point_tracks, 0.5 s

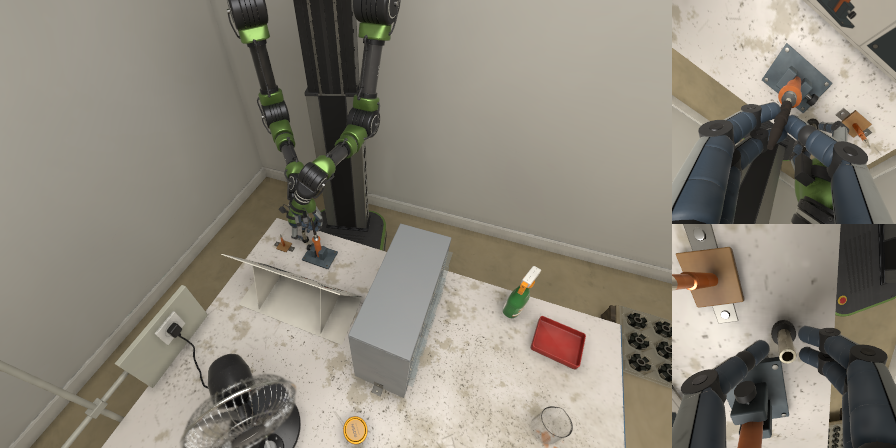R -136 38 1443, 13 61 79, 44 -74 50, 28, tips 0 -23 145, 12 22 146, -12 22 147. L -85 9 1288, 25 63 73, -96 25 11, 0, tips 0 8 145, 12 -12 148, -12 -3 144. Base. Camera 1915, -10 -66 -74
0: (295.7, 213.9, 1.349)
1: (299.2, 236.5, 1.431)
2: (304.9, 227.8, 1.455)
3: (0.000, -0.023, 0.145)
4: (0.012, 0.022, 0.146)
5: (-0.012, 0.022, 0.147)
10: (301.3, 203.6, 1.200)
11: (309.2, 226.1, 1.289)
12: (314.4, 224.8, 1.287)
13: (0.000, 0.008, 0.145)
14: (0.012, -0.012, 0.148)
15: (-0.012, -0.003, 0.144)
base: (0.000, 0.000, 0.000)

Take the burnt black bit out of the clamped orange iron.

0: (292.3, 208.1, 1.320)
1: (296.5, 231.0, 1.404)
2: (301.7, 222.9, 1.425)
3: (0.000, -0.020, 0.145)
4: (0.012, 0.020, 0.146)
5: (-0.012, 0.019, 0.146)
10: (301.0, 197.0, 1.173)
11: (309.1, 220.7, 1.262)
12: (314.4, 219.2, 1.260)
13: (0.000, 0.002, 0.142)
14: (0.012, -0.002, 0.143)
15: (-0.012, -0.002, 0.144)
